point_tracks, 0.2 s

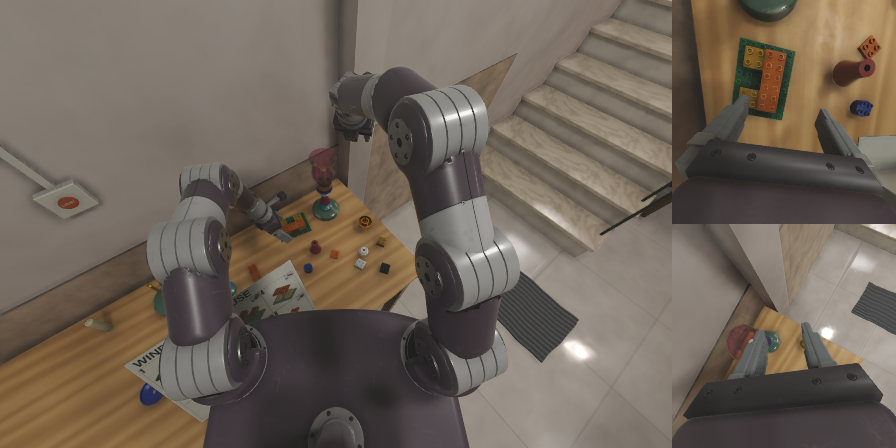R 60 -252 736, 15 0 99, 97 21 -15, 48. L -196 17 975, 34 38 86, 44 74 -50, 94. Base. Camera 911, 0 -53 -85
0: (352.7, 115.8, 0.617)
1: (344.5, 131.3, 0.741)
2: (368.3, 135.2, 0.731)
10: (263.6, 214.4, 0.872)
11: (287.6, 239.4, 0.946)
12: (277.1, 216.4, 1.003)
base: (0.000, 0.000, 0.000)

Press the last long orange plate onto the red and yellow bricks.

0: (352.4, 115.8, 0.618)
1: (344.3, 131.3, 0.742)
2: (368.1, 135.2, 0.731)
10: (257.5, 223.6, 0.857)
11: (278.7, 250.8, 0.931)
12: (268.0, 227.4, 0.989)
